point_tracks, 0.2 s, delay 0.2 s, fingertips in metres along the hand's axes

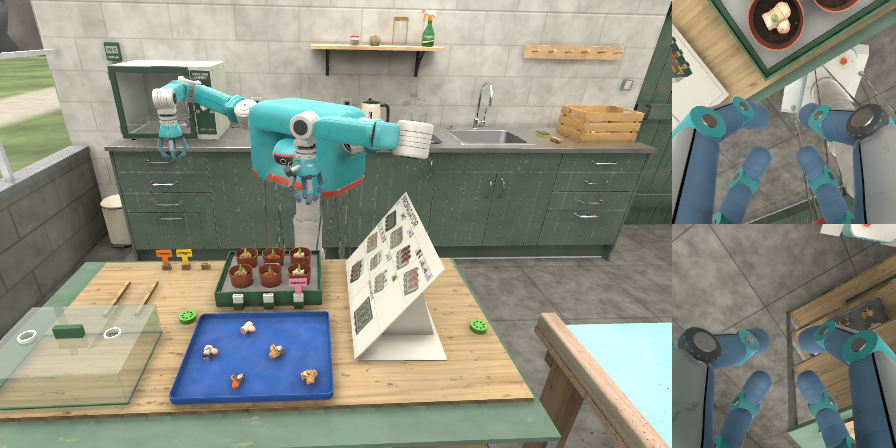R -623 -262 1504, -2 89 45, 30 43 -85, 30, tips 0 -22 123, 22 0 124, 0 22 123, -22 0 123. L -86 -77 1153, -2 89 45, -96 11 -25, 30, tips 0 22 123, 22 0 123, 0 -22 123, -22 0 124. Base. Camera 692, 2 -90 -45
0: (168.1, 123.7, 1.450)
1: (173.9, 153.2, 1.525)
2: (173.2, 156.9, 1.483)
3 thumb: (0.000, -0.022, 0.123)
4 index: (0.022, 0.000, 0.124)
5 middle: (0.000, 0.022, 0.123)
6 ring: (-0.022, 0.000, 0.123)
10: (305.1, 157.5, 1.099)
11: (297.4, 197.6, 1.146)
12: (314.1, 196.0, 1.159)
13 thumb: (0.000, 0.022, 0.123)
14 index: (0.022, 0.000, 0.123)
15 middle: (0.000, -0.022, 0.123)
16 ring: (-0.022, 0.000, 0.124)
base: (0.000, 0.000, 0.000)

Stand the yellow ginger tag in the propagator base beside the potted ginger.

0: (167.9, 123.7, 1.450)
1: (173.7, 153.2, 1.526)
2: (172.9, 156.9, 1.483)
4 index: (0.022, 0.000, 0.123)
6 ring: (-0.021, 0.000, 0.123)
10: (304.5, 157.5, 1.099)
11: (296.9, 197.6, 1.146)
12: (313.7, 196.0, 1.159)
13 thumb: (0.000, 0.023, 0.123)
base: (-0.016, 0.010, -0.232)
